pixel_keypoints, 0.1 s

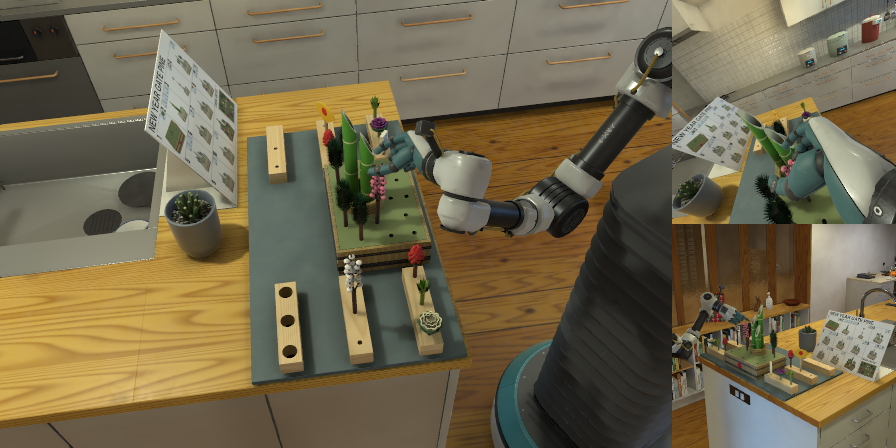R 80 -124 1168, -79 23 57, 24 -73 64, 28, tips 15 17 124, 15 77 125, 6 43 74, -10 40 66, -22 39 59. Base. Camera 1054, -6 -67 -74

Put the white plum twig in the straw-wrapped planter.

R590361481536418479539390484t500500500i500500500m500500500r500500500l501499501 B500500500
